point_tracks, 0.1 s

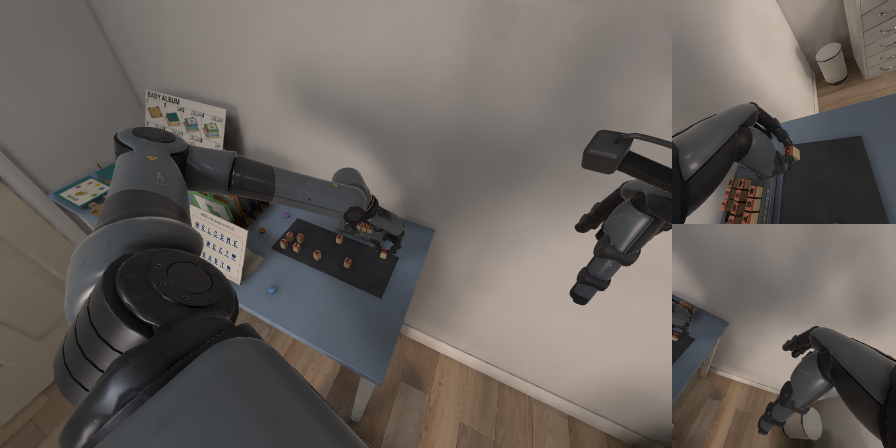R 294 38 298, 0 70 72, 65 -54 53, 96, tips 17 -13 122, 29 106 123, 6 107 125, -18 107 121. L 131 67 701, 0 70 72, -100 0 -1, 1, tips 16 -35 123, 25 -61 125, 6 -44 64, -13 -42 57. Camera 622, 0 -70 -72
0: (693.2, 166.9, 0.213)
1: (583.0, 290.0, 0.268)
2: (596.1, 227.9, 0.329)
3: (0.017, -0.013, 0.122)
4: (0.029, 0.106, 0.123)
5: (0.006, 0.107, 0.125)
6: (-0.018, 0.107, 0.121)
10: (390.3, 215.9, 0.614)
11: (379.4, 247.7, 0.700)
12: (387.3, 247.7, 0.701)
13: (0.016, -0.035, 0.123)
14: (0.025, -0.061, 0.125)
15: (0.006, -0.044, 0.064)
16: (-0.013, -0.042, 0.057)

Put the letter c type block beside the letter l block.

0: (693.5, 166.9, 0.213)
1: (583.1, 290.0, 0.268)
2: (596.2, 227.9, 0.329)
10: (391.3, 215.7, 0.614)
11: (380.5, 246.9, 0.701)
12: (387.9, 248.7, 0.697)
13: (0.019, -0.043, 0.121)
14: (0.024, -0.052, 0.122)
15: (0.006, -0.045, 0.063)
16: (-0.013, -0.043, 0.056)
